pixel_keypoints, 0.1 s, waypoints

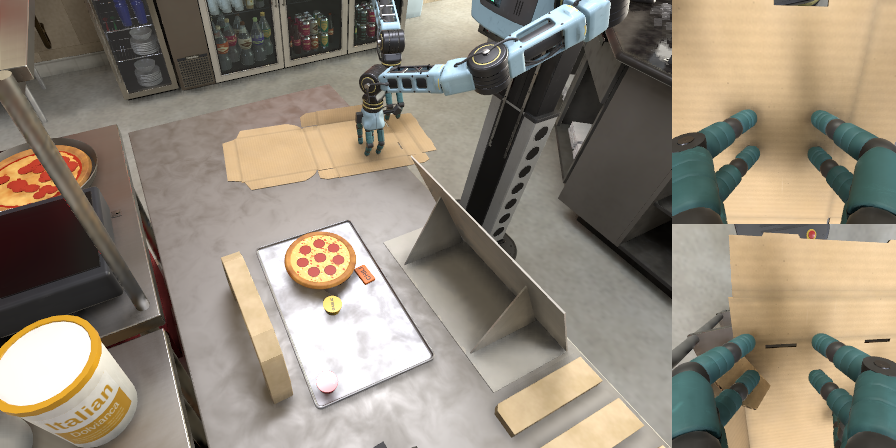R 176 -375 1385, 4 77 63, 28 60 -75, 47, tips 19 -32 131, 19 31 131, -19 31 131, -19 -31 131. L 105 -248 1311, -1 68 74, 28 71 -65, 45, tips 19 30 131, 19 -31 131, -19 -30 131, -19 30 131. Base. Camera 811, 0 -68 -73

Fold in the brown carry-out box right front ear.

R555263481549312485558325479t500499500i500500500m500500500r500501500 L535335505536394502528374507t500502501i500498500m500494501r500499500 B500500500
